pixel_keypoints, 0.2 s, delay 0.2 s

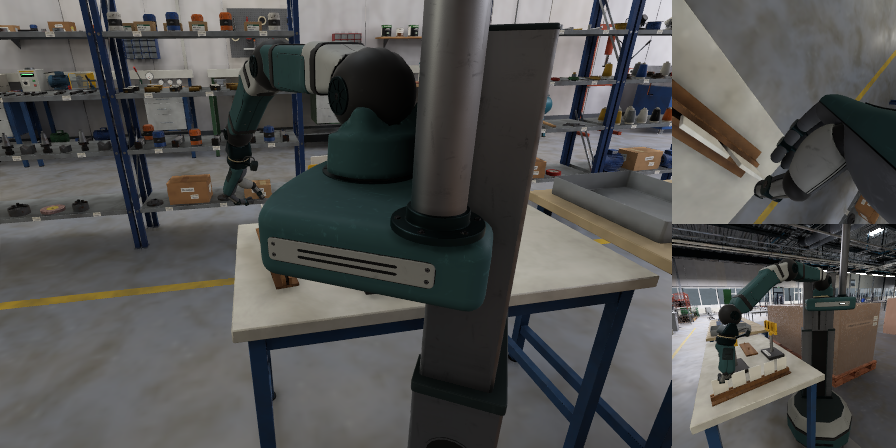R -268 -67 1269, 45 56 70, -84 53 12, 19, tips 15 8 125, 20 41 115, 5 42 113. Base. Camera 552, -1 -92 -39

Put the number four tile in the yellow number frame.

R393430504423460504410473505t500497500i500501501m500499499 B500500500
